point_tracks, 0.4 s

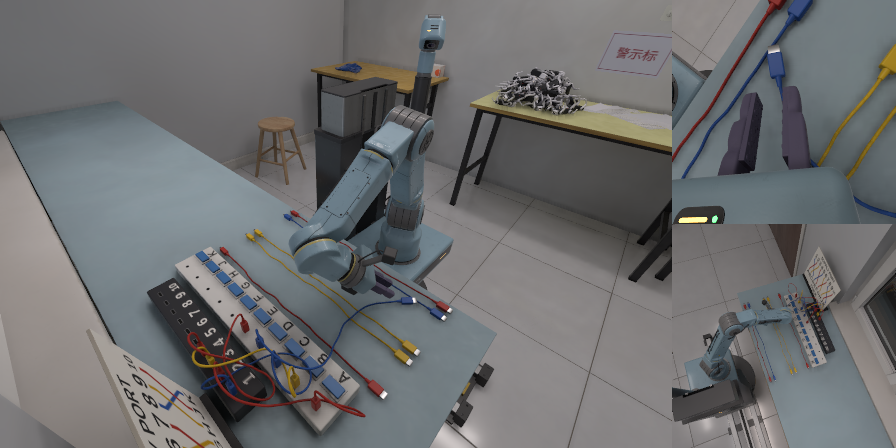R 110 143 651, 79 49 38, 0 61 -80, 19. Base. Camera 555, 2 -80 -60
0: (343.0, 265.4, 0.605)
1: (385.5, 283.0, 0.666)
2: (388.0, 297.3, 0.635)
base: (0.000, 0.000, 0.000)

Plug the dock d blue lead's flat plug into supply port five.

0: (344.9, 269.1, 0.612)
1: (386.7, 286.2, 0.673)
2: (389.3, 300.5, 0.642)
